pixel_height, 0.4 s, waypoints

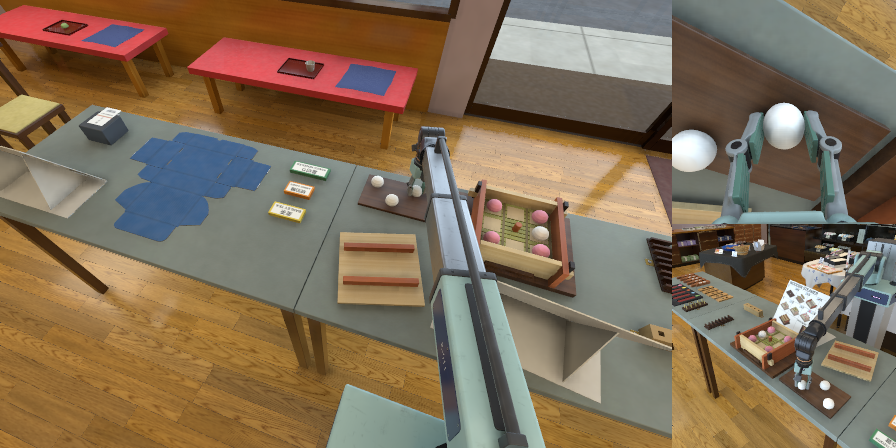R 291 857 810, 0 100 0, 98 -1 18, 40. Base. Camera 886, 0 79 61, 100 0 0

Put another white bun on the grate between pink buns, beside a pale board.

R421180080500500500499
